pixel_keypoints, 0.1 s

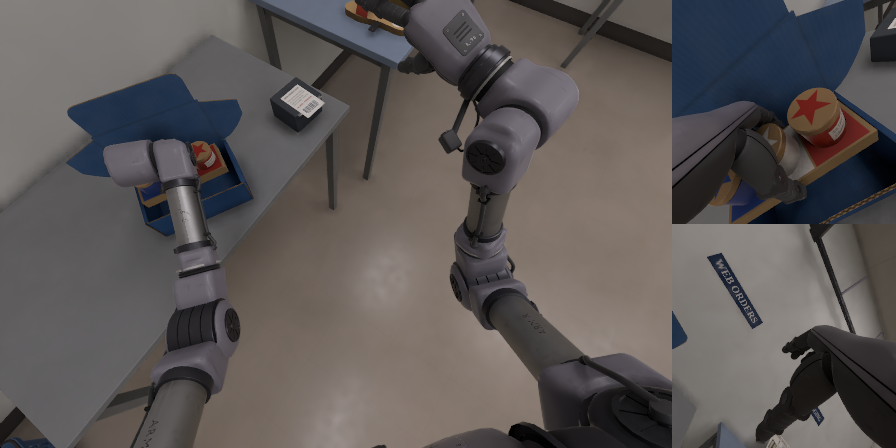R 73 -273 413, -46 -52 72, -56 -46 -69, 96, tips 15 -12 123, 26 105 124, 5 106 125, -16 106 122, -40 102 103. L -386 -128 722, 0 36 93, 46 83 -32, 72, tips 15 -4 125, 24 -91 125, 5 -91 125, -15 -91 122, -36 -85 110. Base. Camera 758, 0 -36 -93

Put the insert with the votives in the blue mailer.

R611220500 L318378500350440503342405497t501474498i499515500m500507500r500504500l499497499 B500500500
